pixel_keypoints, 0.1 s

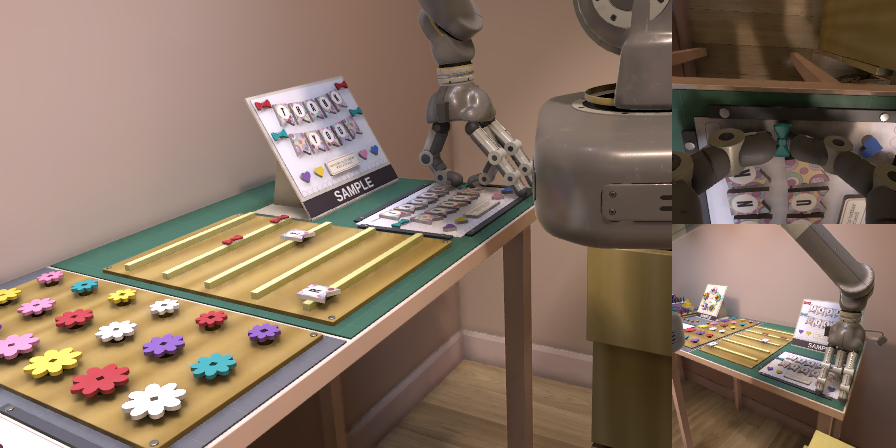R 225 -67 1218, 14 95 26, 80 5 -60, 10, tips 0 -19 158, 30 110 168, 0 15 161, -30 112 167. Camera 321, -9 -95 -30

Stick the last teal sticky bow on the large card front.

R623330498622433497635434499t500500500i500500500m500500500r500501500
